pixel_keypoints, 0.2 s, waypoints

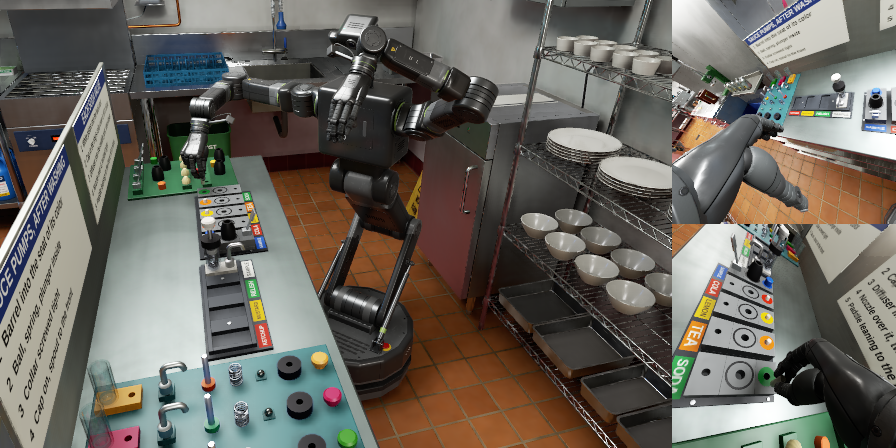R -452 -165 1691, -1 87 50, -18 49 -85, 1, tips 14 40 125, 24 58 126, 6 54 125, -10 43 56, -22 41 51. L 18 -240 1277, -2 87 50, 50 -42 75, 96, tips 15 12 123, 21 -106 124, 4 -106 125, -13 -107 122, -28 -104 102. Base. Camera 1705, 2 -87 -50

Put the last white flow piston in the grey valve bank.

R362383494367432492366434497t503510497i498492497m500498499r500500500l500500500 L507287500 B500500500
